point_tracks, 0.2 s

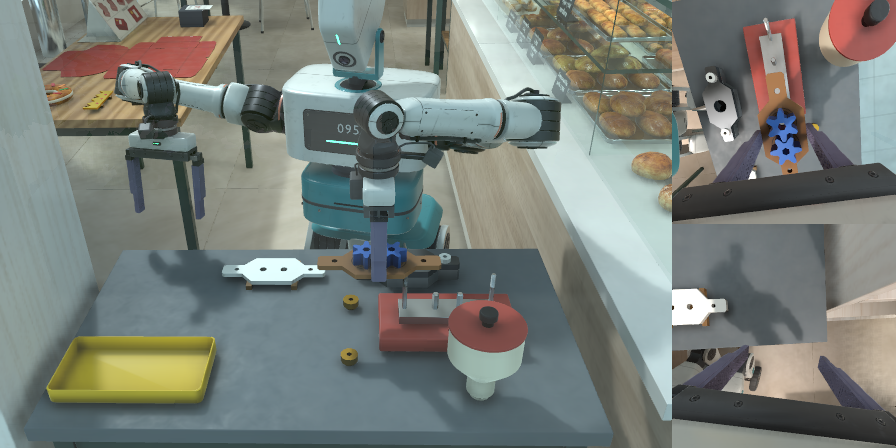R -354 -32 1402, -1 92 40, -97 -10 21, 128. L 72 58 1112, 3 85 52, -4 53 -85, 79. Base. Camera 788, -3 -85 -52
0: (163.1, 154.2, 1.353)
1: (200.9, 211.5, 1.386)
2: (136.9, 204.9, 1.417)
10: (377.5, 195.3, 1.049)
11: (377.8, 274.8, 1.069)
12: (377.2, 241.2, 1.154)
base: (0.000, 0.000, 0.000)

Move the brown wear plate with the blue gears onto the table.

0: (163.0, 154.2, 1.354)
1: (200.9, 211.5, 1.386)
2: (136.9, 205.0, 1.418)
10: (346.2, 197.3, 1.052)
11: (346.7, 274.4, 1.077)
12: (348.3, 245.3, 1.151)
